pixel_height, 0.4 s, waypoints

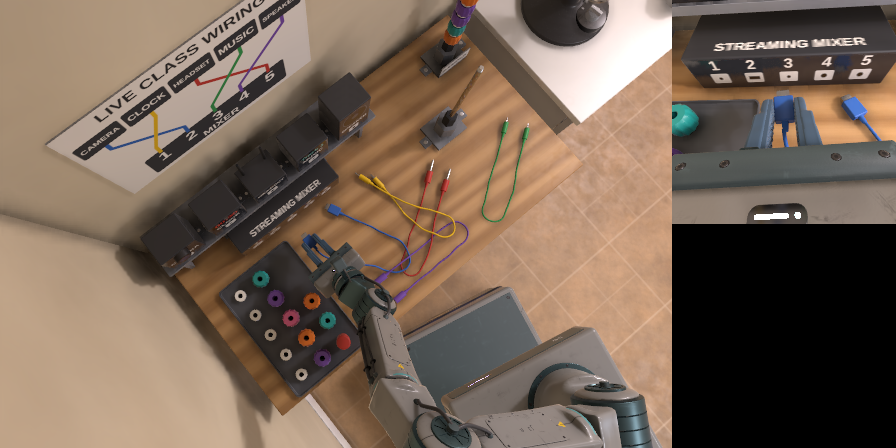R -49 1143 129, -57 51 65, 74 -2 67, 20. Camera 1206, 0 99 15, 100 0 0

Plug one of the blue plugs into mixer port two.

R288246043498506497480
